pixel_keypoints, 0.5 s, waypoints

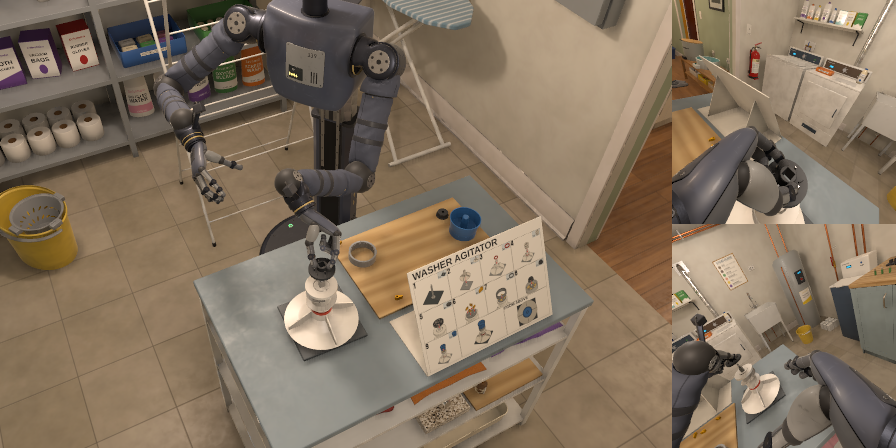R -287 -117 1689, 83 53 17, -30 70 -65, 96, tips 15 -12 123, 21 106 124, 4 106 125, -13 107 122, -28 104 102. L -34 98 1546, -9 100 -4, -99 -9 6, 11, tips 15 -28 124, 15 -64 125, 7 -45 63, -10 -43 56, -22 -42 51. Base. Camera 1455, 2 -68 -73

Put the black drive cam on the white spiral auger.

R356398500 L489491506481562506489563507t501493498i501507498m500500500r500500500l500500500 B500500500
